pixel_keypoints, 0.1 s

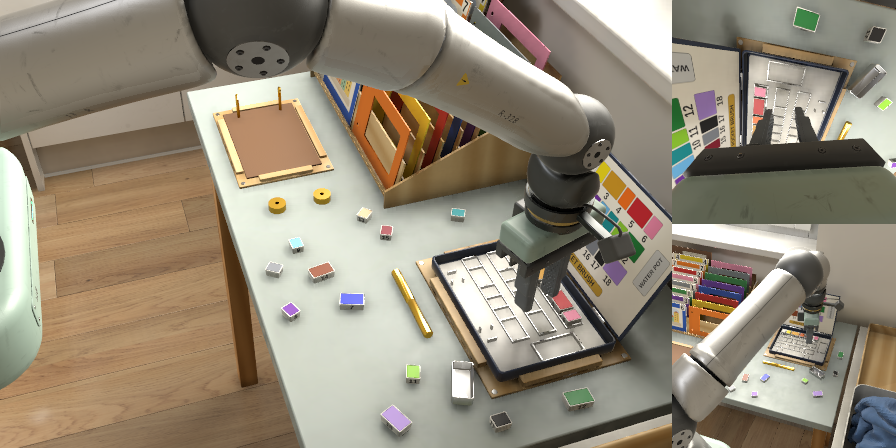R 232 78 916, 2 74 68, -84 38 -39, 30. Base. Camera 726, 0 -74 -67

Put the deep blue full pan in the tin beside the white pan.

R676478504675577507647610501 B500500500
